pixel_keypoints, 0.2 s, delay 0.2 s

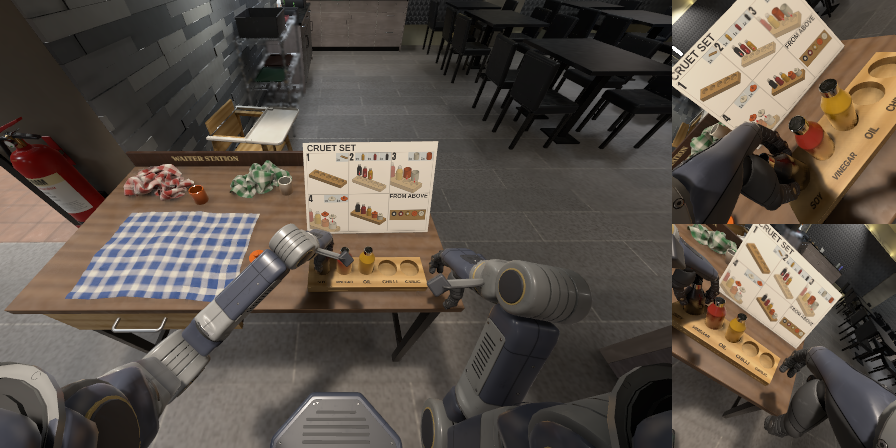R 228 132 520, 0 66 75, 0 -75 66, 66, tips 15 6 125, 24 86 126, 6 87 126, -10 40 66, -22 39 60. L -37 102 689, 0 66 75, -29 72 -63, 36, tips 15 -19 124, 24 -68 125, 6 -71 125, -10 -43 56, -22 -42 51. Base. Head 0 49. Camera 1460, 0 -66 -75

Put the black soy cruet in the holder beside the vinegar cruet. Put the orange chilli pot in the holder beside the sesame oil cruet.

R626542500610620496599562504t500500500i500500500m500500500r500500500l501501499 L485513500483567496490539503t500504500i500495500m500496500r500500500l500500500 B500500500 E500500
